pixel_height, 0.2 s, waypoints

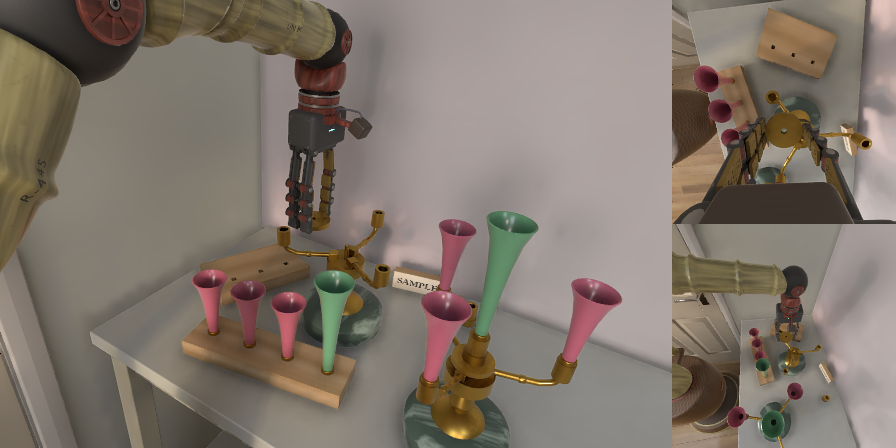R -17 344 691, 0 100 0, 56 1 83, 58. Base. Camera 579, 3 47 88, 100 -7 0

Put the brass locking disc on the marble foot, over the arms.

R338216226501497500491
